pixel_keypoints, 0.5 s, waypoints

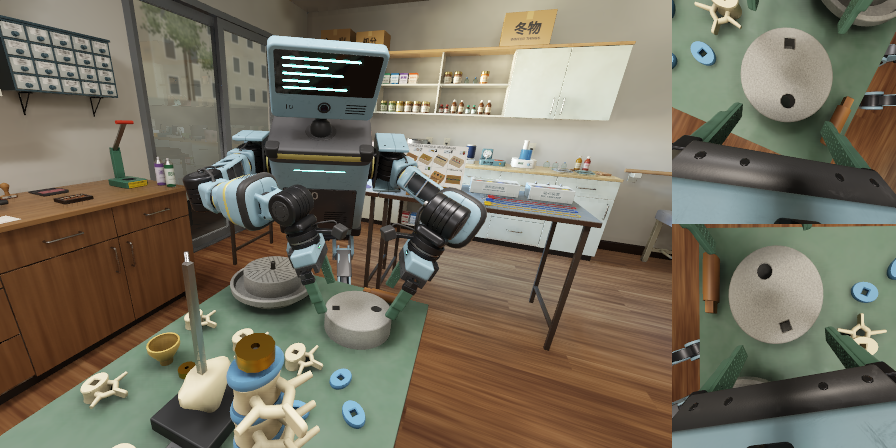R -23 150 669, 32 91 27, -13 33 -94, 110. L 122 157 654, -42 83 37, 16 -33 93, 110. Base. Camera 449, 4 -94 -33

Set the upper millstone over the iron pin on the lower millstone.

R472541512495587515485639508 L581557508 B500500500
